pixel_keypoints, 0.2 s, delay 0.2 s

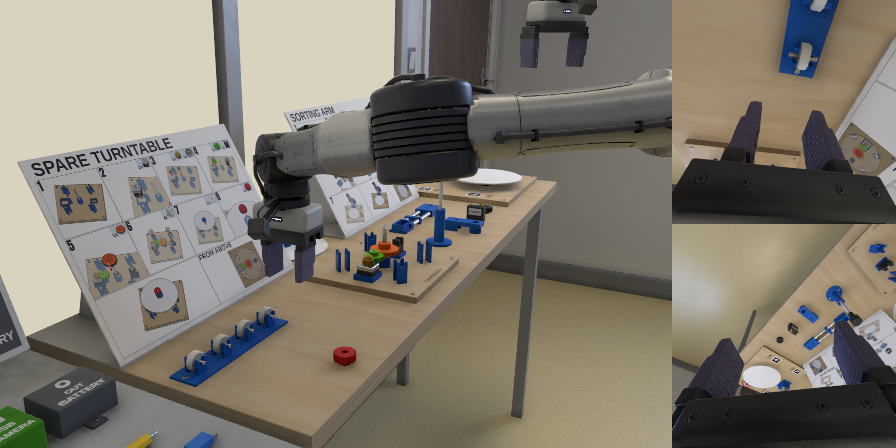R 404 -305 1159, 0 96 29, -93 11 -34, 94. L -72 69 952, 1 96 29, -87 -13 47, 44. Base. Camera 1217, -1 -96 -29

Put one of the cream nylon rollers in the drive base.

R720155500 L425484466411594467446606466 B500500500
